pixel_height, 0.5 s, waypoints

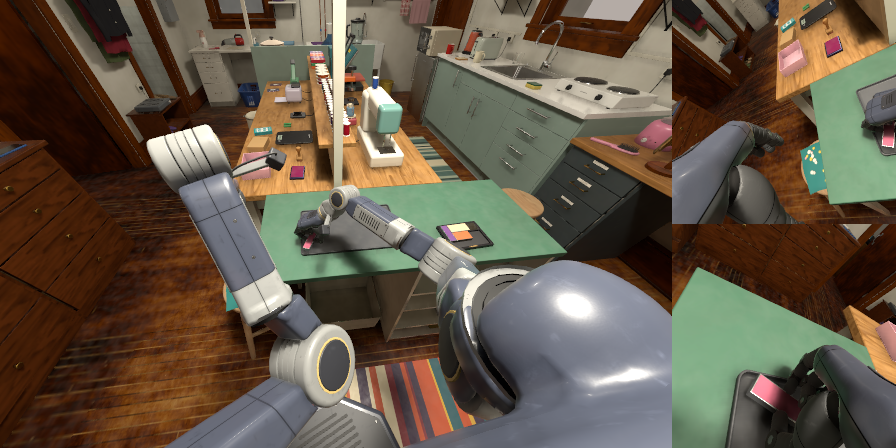R -89 601 507, 0 100 0, -96 0 28, 10, tips 18 29 107, 18 64 108, 6 44 66, -10 41 58, -21 40 53. L -207 344 348, 0 100 0, 45 0 -89, 96, tips 15 12 123, 21 -106 124, 4 -106 125, -13 -107 122, -28 -104 102. Camera 616, 0 71 70, 100 0 0

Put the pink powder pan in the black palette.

R335234048500525500490t500512494i503486493m500501497r499502498l500501498 L240220272500500500500
